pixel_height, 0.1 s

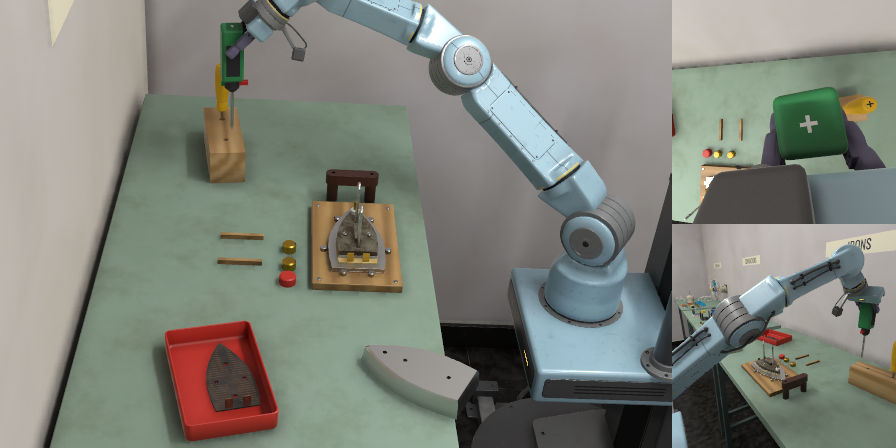R -140 878 1853, -68 72 -12, -17 0 99, 41. Base. Camera 1165, 3 56 83, 100 -6 0

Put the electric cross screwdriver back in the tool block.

R225054268501503501491 B500500500
